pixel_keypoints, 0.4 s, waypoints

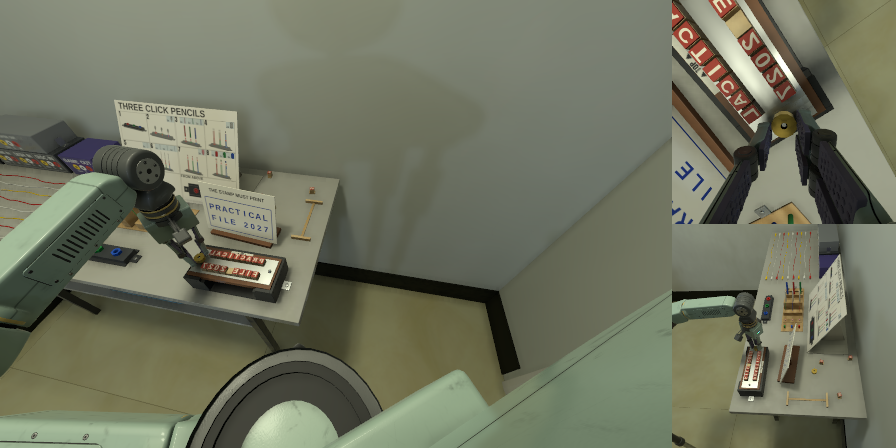R -342 69 582, -1 66 75, -71 52 -47, 23. Base. Camera 1348, 0 -66 -75

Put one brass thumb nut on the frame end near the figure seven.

R334492503371531508348552497 B500500500
